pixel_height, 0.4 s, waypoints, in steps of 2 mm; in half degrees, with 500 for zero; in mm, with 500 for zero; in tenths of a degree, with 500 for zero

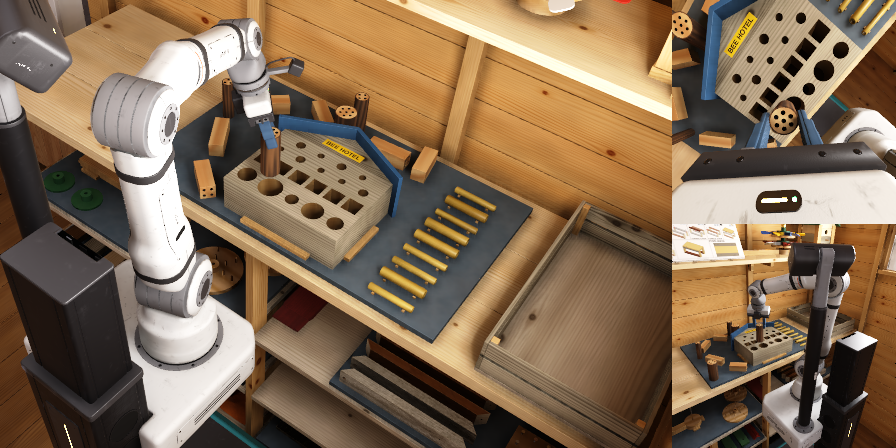R -48 947 1161, 27 96 5, 15 1 -99, 39. Base. Camera 2049, 6 71 70, 100 -9 0

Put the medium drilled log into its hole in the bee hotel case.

R247133544500497501461 B500500500
